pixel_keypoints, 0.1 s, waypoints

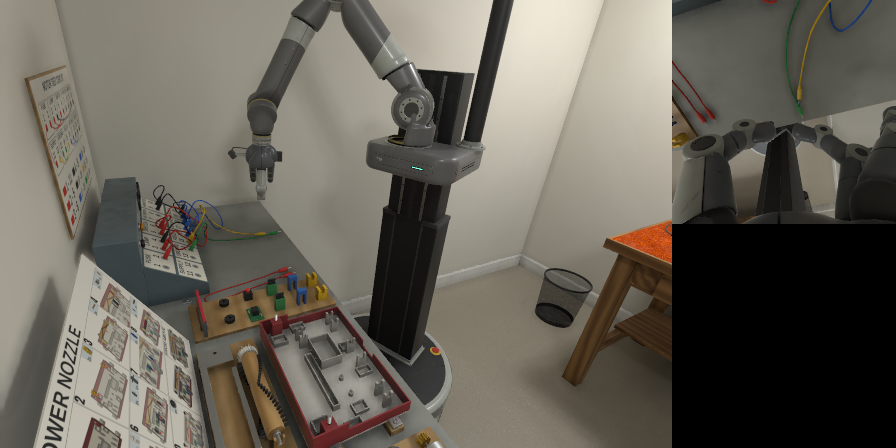R -251 -97 1189, -10 89 44, -17 -45 88, 19, tips 0 -22 158, 30 124 157, 0 20 160, -30 125 157. Base. Camera 609, 6 -90 -43

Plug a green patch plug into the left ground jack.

R423417517430467536428460525t500500500i500501499m500501500r500499500 B500500500
